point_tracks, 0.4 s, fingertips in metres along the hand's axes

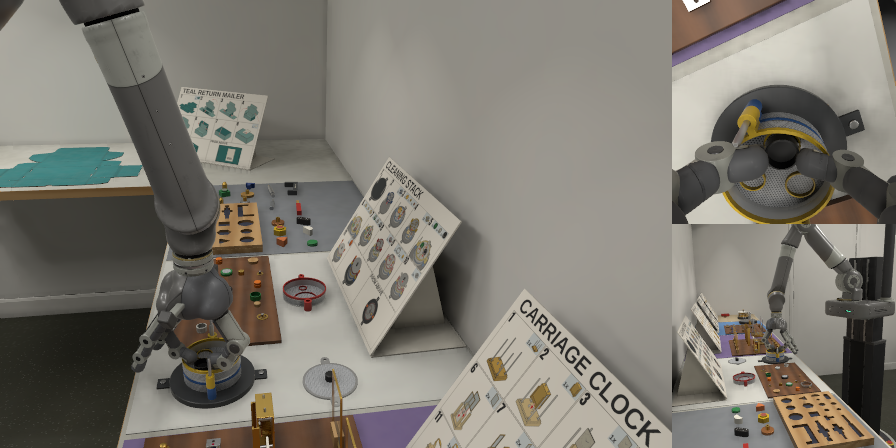R -222 229 900, -2 93 38, -96 -12 23, 20, tips 0 -24 158, 30 100 175, 0 19 160, -30 104 173. Base. Camera 613, 2 -92 -38
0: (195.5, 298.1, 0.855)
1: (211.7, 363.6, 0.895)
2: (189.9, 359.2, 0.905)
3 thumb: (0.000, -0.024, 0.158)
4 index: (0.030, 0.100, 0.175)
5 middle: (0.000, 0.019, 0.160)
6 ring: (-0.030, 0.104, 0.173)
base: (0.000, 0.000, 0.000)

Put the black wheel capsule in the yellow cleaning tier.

0: (195.5, 298.0, 0.855)
1: (212.8, 363.7, 0.895)
2: (188.9, 359.0, 0.905)
3 thumb: (0.000, -0.027, 0.158)
4 index: (0.030, 0.099, 0.175)
5 middle: (0.000, 0.022, 0.160)
6 ring: (-0.030, 0.105, 0.172)
